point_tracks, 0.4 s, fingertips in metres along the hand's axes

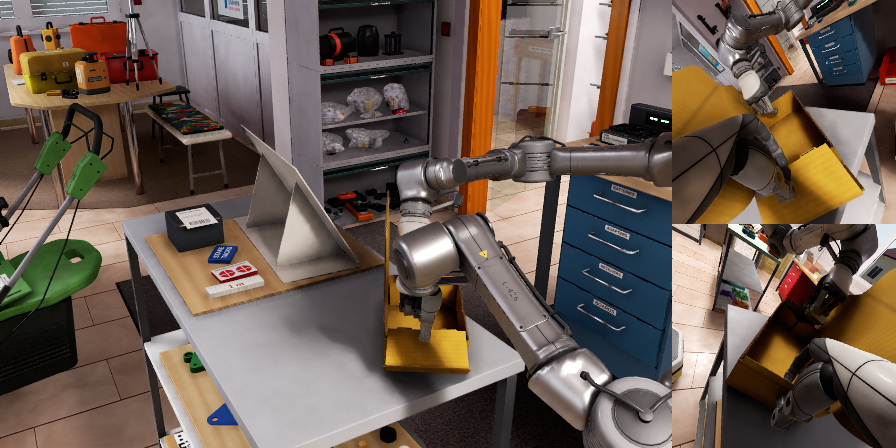R 172 135 1330, 1 92 39, -19 39 -90, 0, tips 18 38 120, 20 61 121, 7 49 67, -11 46 60. L 151 185 1105, 2 91 41, -3 41 -91, 0, tips 18 -42 120, 20 -59 121, 7 -47 73, -11 -45 65. Base. Camera 692, -2 -92 -39
0: (420.1, 235.1, 1.283)
1: (418.3, 285.7, 1.339)
2: (417.6, 290.4, 1.320)
3 thumb: (0.018, 0.038, 0.120)
4 index: (0.020, 0.061, 0.121)
5 middle: (0.007, 0.049, 0.067)
6 ring: (-0.011, 0.046, 0.060)
10: (424.8, 269.4, 1.055)
11: (423.0, 334.0, 1.096)
12: (421.9, 327.5, 1.114)
13 thumb: (0.018, -0.042, 0.120)
14 index: (0.020, -0.059, 0.121)
15 middle: (0.007, -0.047, 0.073)
16 ring: (-0.011, -0.045, 0.065)
base: (0.000, 0.000, 0.000)

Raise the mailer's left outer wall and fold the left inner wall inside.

0: (420.7, 238.3, 1.285)
1: (419.2, 288.7, 1.341)
2: (418.5, 293.3, 1.323)
3 thumb: (0.020, 0.062, 0.110)
4 index: (0.024, 0.041, 0.107)
5 middle: (0.007, 0.048, 0.068)
10: (430.4, 264.4, 0.969)
11: (428.5, 331.8, 1.019)
12: (426.7, 319.6, 1.044)
13 thumb: (0.017, -0.032, 0.122)
14 index: (0.018, -0.070, 0.123)
15 middle: (0.007, -0.045, 0.079)
16 ring: (-0.011, -0.044, 0.071)
